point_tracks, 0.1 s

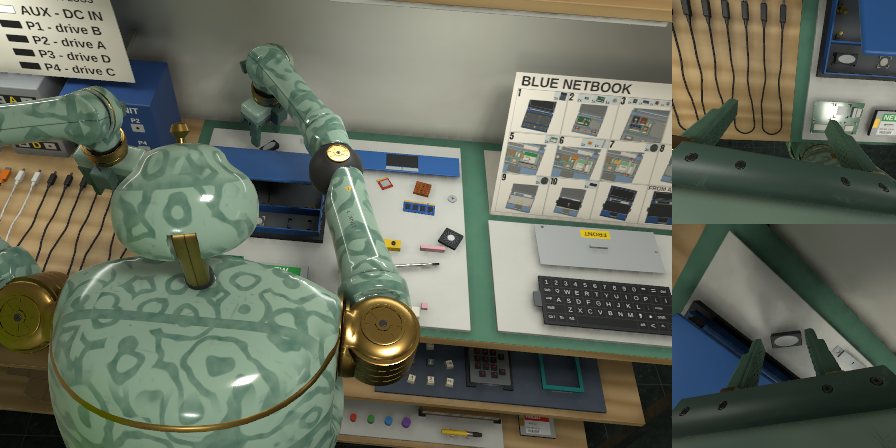R -157 -201 1323, -14 51 85, 65 -60 47, 51. L -370 -54 1067, -1 52 85, 97 22 -13, 110. Base. Camera 1842, 3 -60 -80
0: (267.0, 95.4, 1.221)
1: (253.3, 141.2, 1.306)
2: (275.9, 124.5, 1.339)
10: (107.8, 151.2, 0.965)
11: (162.7, 200.7, 1.059)
12: (96.0, 185.3, 1.075)
base: (0.000, 0.000, 0.000)

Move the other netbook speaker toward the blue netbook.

0: (269.2, 101.3, 1.230)
1: (255.1, 145.7, 1.316)
2: (278.9, 130.0, 1.348)
10: (107.9, 151.1, 0.965)
11: (162.8, 200.7, 1.059)
12: (96.1, 185.3, 1.075)
